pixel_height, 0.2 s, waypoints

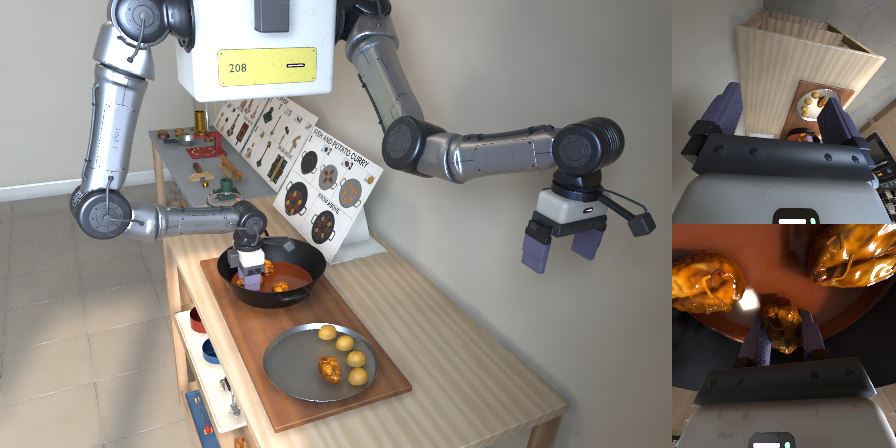R -180 748 1152, 0 100 0, 42 0 -91, 38. L 361 399 724, 1 100 0, -90 1 -44, 94. Base. Camera 786, 2 45 89, 100 -5 0

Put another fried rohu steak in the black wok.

R248280037500500500515 L558253387
